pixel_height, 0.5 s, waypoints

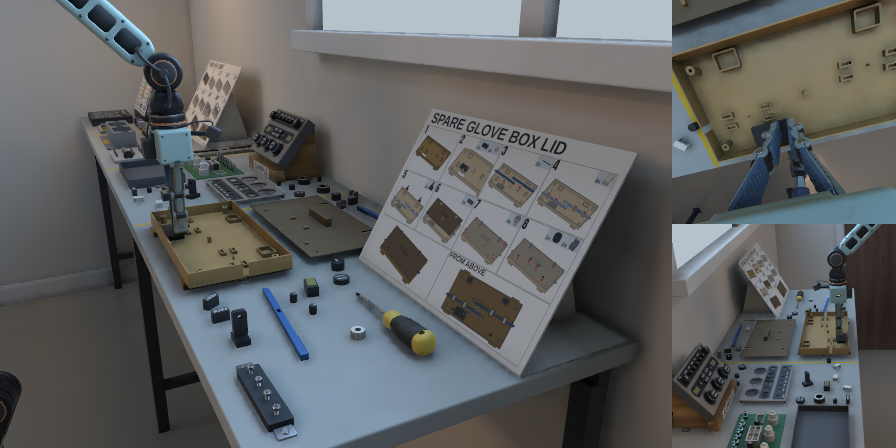R -309 369 1083, 0 100 0, 44 0 -90, 13. Base. Camera 422, 0 33 94, 100 1 0

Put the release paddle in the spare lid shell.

R178224043500499501487
